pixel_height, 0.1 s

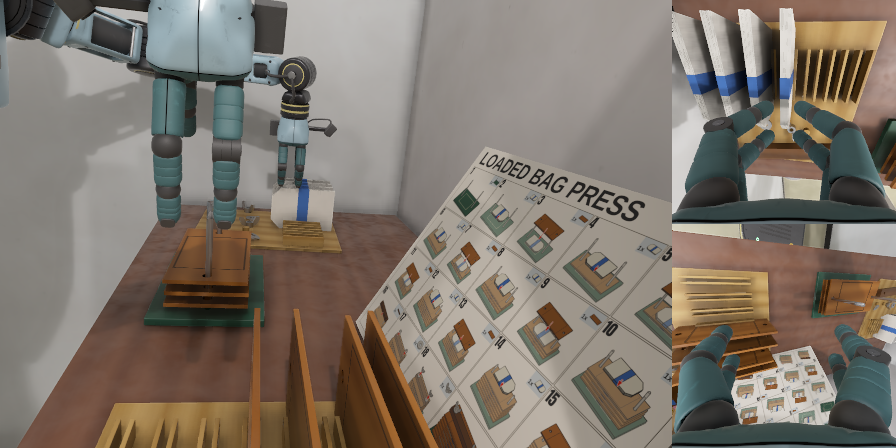R -97 68 386, -7 93 37, -17 -38 91, 107, tips 19 -62 131, 19 61 131, -19 61 131, -19 -61 131. L -82 209 1076, -2 99 12, 11 12 -99, 20, tips 19 18 131, 19 -18 131, -19 -19 131, -19 19 131. Base. Camera 333, 3 27 96, 100 -10 0

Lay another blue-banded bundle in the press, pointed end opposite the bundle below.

R203160265500500500501i500500500m500500500r500500500 L288188099499500499501t500500500i500500500m500500500r500500501 B500500500
